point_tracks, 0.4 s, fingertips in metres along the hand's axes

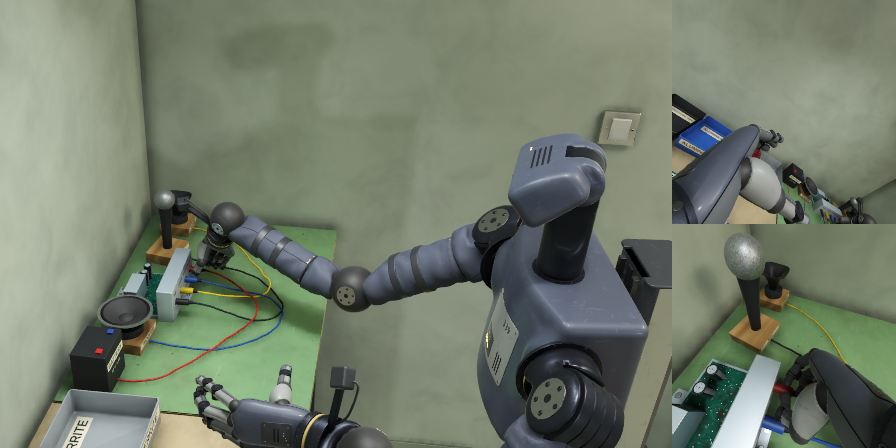R -324 114 1901, -48 83 29, 12 -27 95, 0, tips 16 37 105, 18 59 108, 6 45 63, -10 43 56, -22 41 51. L -125 213 1134, -31 -35 88, 95 -12 29, 96, tips 15 12 123, 21 -106 124, 4 -106 125, -13 -107 122, -28 -104 102. Base. Camera 1128, 5 -85 -52
0: (217.3, 229.6, 1.865)
1: (193.3, 274.0, 1.891)
2: (195.8, 271.1, 1.910)
3 thumb: (0.016, 0.037, 0.105)
4 index: (0.018, 0.059, 0.108)
5 middle: (0.006, 0.045, 0.063)
6 ring: (-0.010, 0.043, 0.056)
7 little: (-0.022, 0.041, 0.051)
10: (264.5, 427.4, 1.028)
11: (284.8, 370.6, 1.150)
12: (201.9, 385.1, 1.117)
13 thumb: (0.015, 0.012, 0.123)
14 index: (0.021, -0.106, 0.124)
15 middle: (0.004, -0.106, 0.125)
16 ring: (-0.013, -0.107, 0.122)
17 little: (-0.028, -0.104, 0.102)
base: (0.000, 0.000, 0.000)

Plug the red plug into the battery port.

0: (219.2, 229.6, 1.868)
1: (195.1, 273.9, 1.894)
2: (197.4, 271.0, 1.913)
3 thumb: (0.023, 0.066, 0.082)
4 index: (0.026, 0.029, 0.083)
6 ring: (-0.010, 0.043, 0.057)
10: (261.7, 427.2, 1.029)
11: (282.3, 370.5, 1.152)
12: (199.4, 385.2, 1.119)
base: (0.001, 0.000, 0.002)
